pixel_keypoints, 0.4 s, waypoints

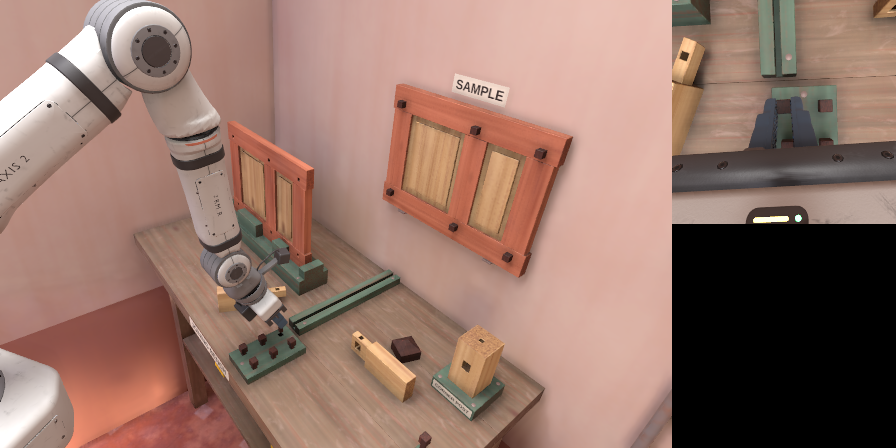R -123 202 917, 31 61 73, 65 42 -63, 13. Base. Camera 1503, 5 -85 -52

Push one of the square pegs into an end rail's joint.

R419522461437571461446574474 B500500500
